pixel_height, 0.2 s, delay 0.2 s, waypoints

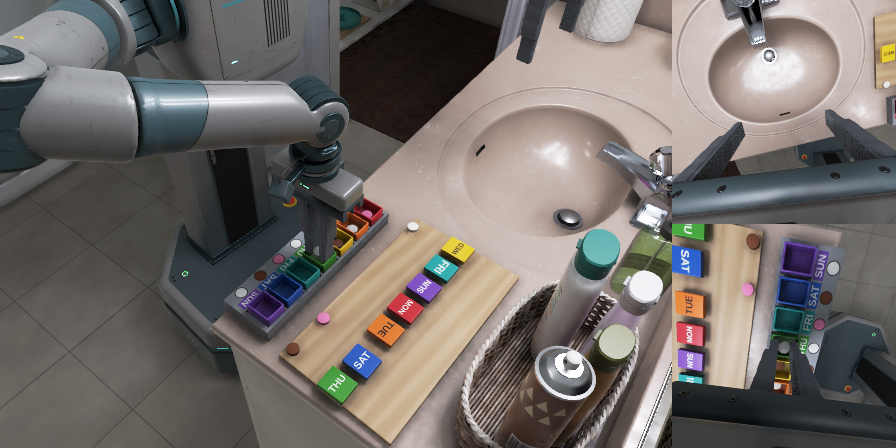R -30 670 558, 0 100 0, -79 0 61, 18. L 354 482 859, 0 100 0, -70 0 -71, 128. Camera 726, 0 74 67, 100 0 0

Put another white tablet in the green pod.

R319247055500501500497 L546037243
